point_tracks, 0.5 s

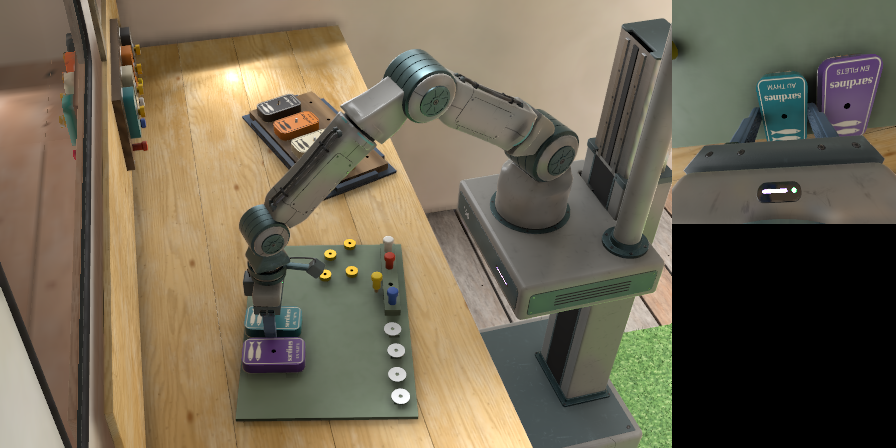R -118 178 1534, 1 75 66, -4 66 -75, 66. Base. Camera 1174, -1 -75 -66
0: (267.5, 272.9, 1.454)
1: (274.0, 301.3, 1.566)
2: (269.6, 336.0, 1.502)
base: (0.000, 0.000, 0.000)

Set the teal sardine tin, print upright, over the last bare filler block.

0: (268.1, 273.6, 1.456)
1: (273.9, 304.7, 1.563)
2: (270.2, 334.4, 1.507)
